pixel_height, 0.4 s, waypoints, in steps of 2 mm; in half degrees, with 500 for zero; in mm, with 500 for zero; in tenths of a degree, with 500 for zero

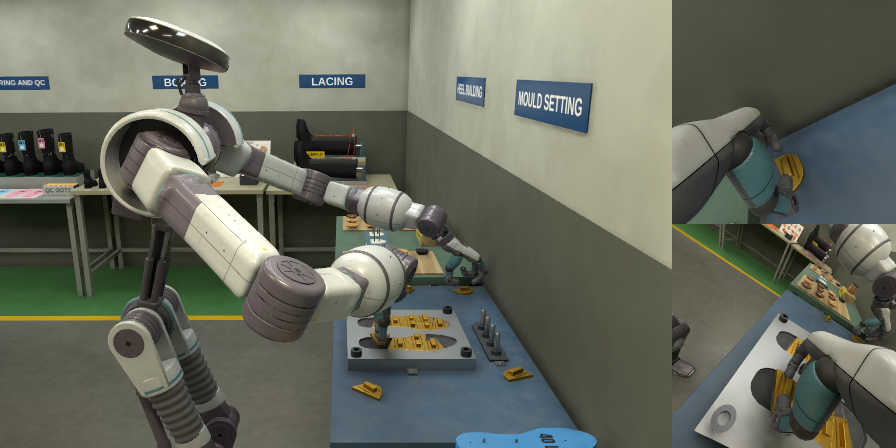R 113 678 1361, -3 100 -9, 2 9 100, 16, tips 24 32 133, 26 83 135, 9 55 79. L 431 701 1794, 0 100 0, -99 0 -14, 26, tips 24 -26 133, 25 -91 135, 8 -54 93. Base. Camera 1547, 0 26 97, 100 1 0

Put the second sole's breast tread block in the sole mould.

R380339430500500500485t502516494i503483492m500499501 L464284423t500501500i500500500m500500500 B500500500
